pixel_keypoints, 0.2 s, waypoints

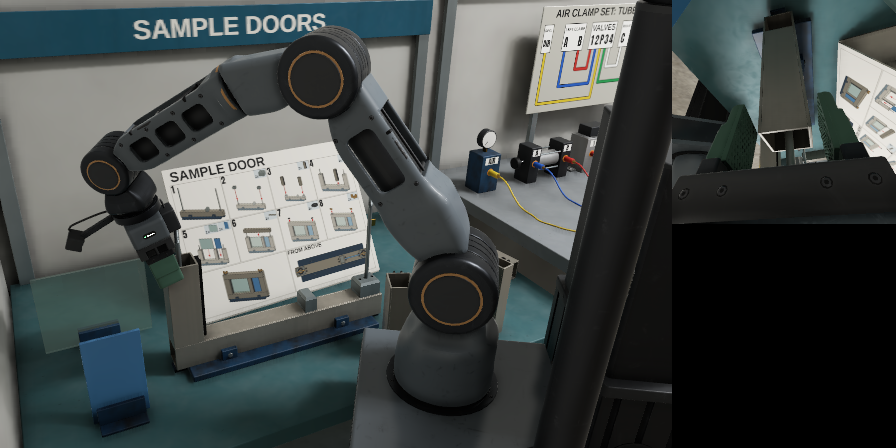R -270 67 961, 22 81 54, -45 -40 79, 58. Base. Camera 1453, 3 -90 -44

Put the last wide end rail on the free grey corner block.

R290431480324551472319514484 B500500500
